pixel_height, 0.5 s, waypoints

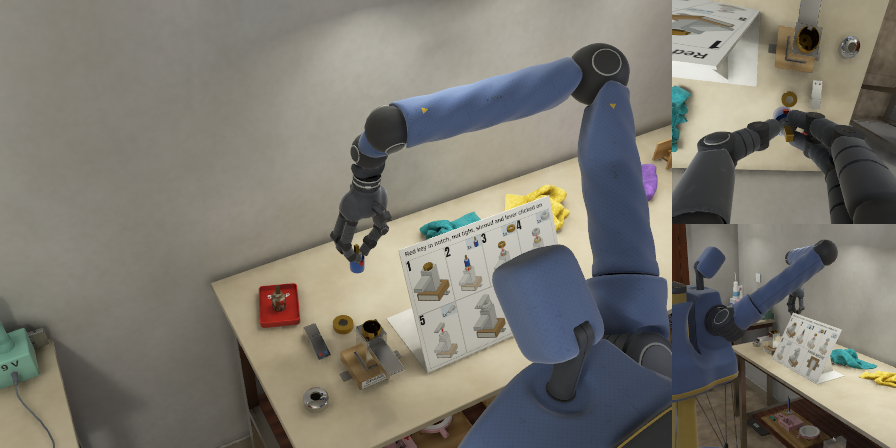R 30 1074 1191, -9 100 -5, -86 -10 -50, 8, tips 0 -16 175, 15 13 177, -15 16 177. Camera 1316, -1 64 77, 100 2 0

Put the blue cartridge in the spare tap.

R370285250499507500492t500534479i500473486m500472485
